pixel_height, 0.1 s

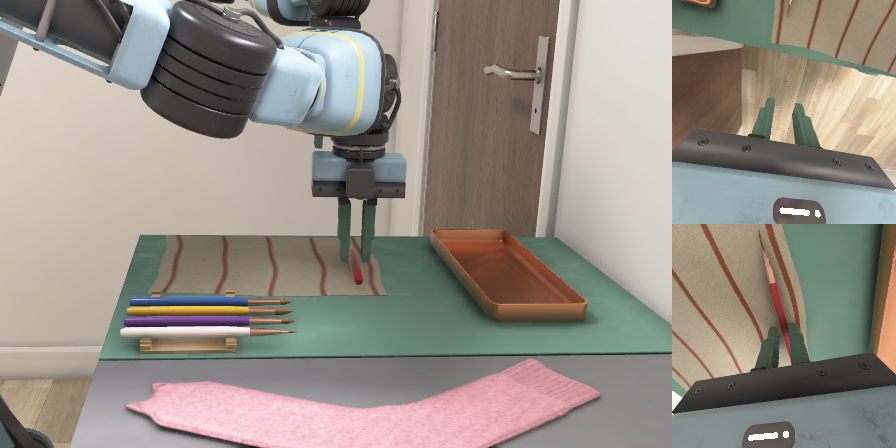R 37 313 1048, 1 100 0, 100 -1 5, 15. L 2 211 1261, 0 100 0, -100 0 -9, 26. Base. Camera 339, 1 26 97, 100 -4 0

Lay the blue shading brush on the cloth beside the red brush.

R340233052500520501500 L331139128 B500500500
